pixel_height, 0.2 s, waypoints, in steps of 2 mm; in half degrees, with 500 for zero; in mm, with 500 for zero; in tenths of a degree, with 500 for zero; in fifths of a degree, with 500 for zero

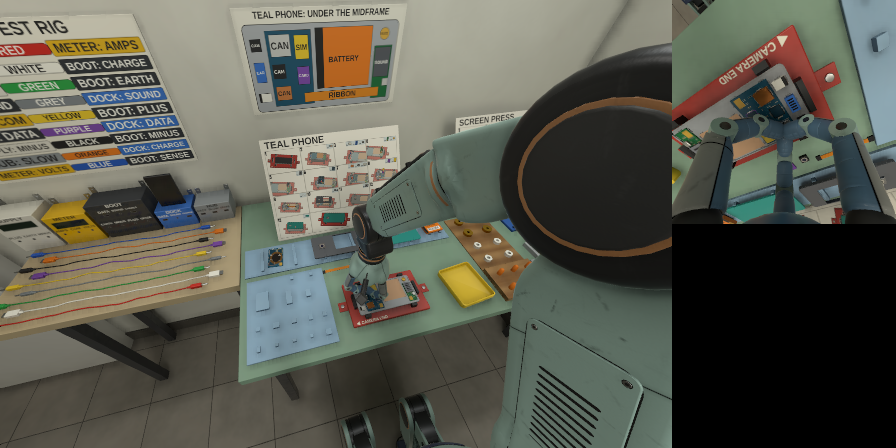R 76 575 325, 0 100 0, -69 0 72, 0, tips 0 -7 131, 6 3 131, -6 5 131. Base. Head -14 46. Camera 1397, 0 71 70, 100 0 0

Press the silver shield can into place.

R365289410499500500500t500507498i493496496m509494496
